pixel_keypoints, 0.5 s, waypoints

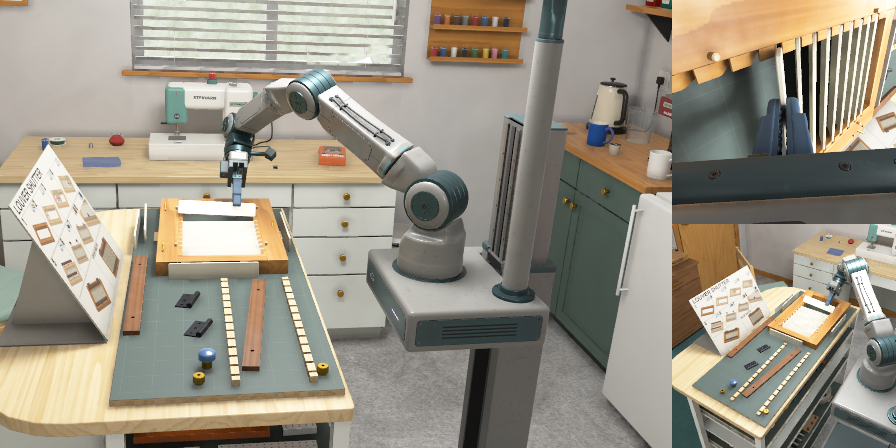R -252 -54 2009, 3 90 -43, 17 -42 -89, 4. Base. Camera 708, 6 -94 -33

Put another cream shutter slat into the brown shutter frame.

R402417496401481494402477498 B500500500
